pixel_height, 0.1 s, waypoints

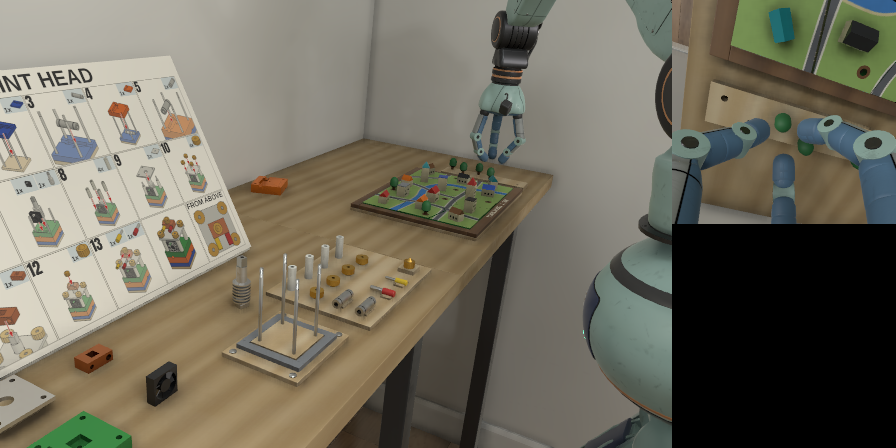R 354 317 1278, -1 100 -1, -76 0 65, 25, tips 0 -21 146, 18 10 146, -18 10 147. Base. Camera 380, 2 36 93, 100 -7 0

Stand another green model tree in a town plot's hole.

R493156059500500500501t500500500i500500500m500500500 B500500500
